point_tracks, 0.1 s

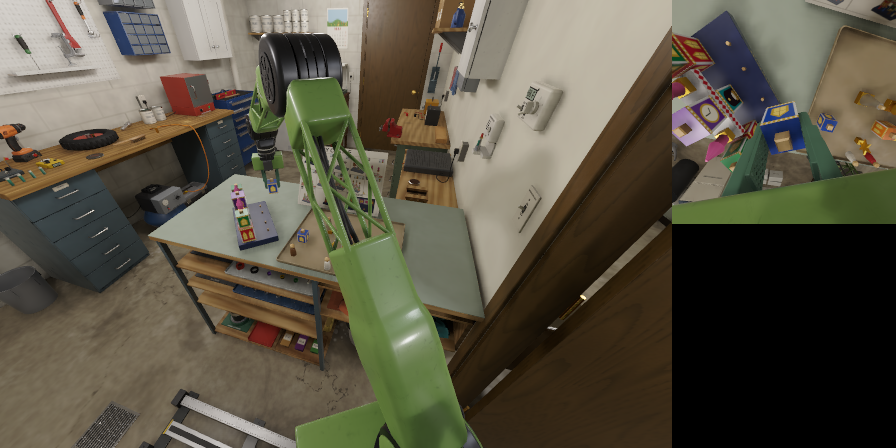R -259 -152 991, 1 79 61, 98 -12 15, 37. Base. Head -14 38. Camera 691, 0 -79 -61
0: (266.8, 158.1, 0.918)
1: (265.0, 186.7, 0.987)
2: (279.1, 185.3, 0.995)
base: (0.000, 0.000, 0.000)
head: (-0.250, 0.660)

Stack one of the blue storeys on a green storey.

0: (255.5, 153.6, 0.929)
1: (255.4, 182.1, 0.998)
2: (267.1, 180.9, 1.007)
head: (-0.252, 0.660)
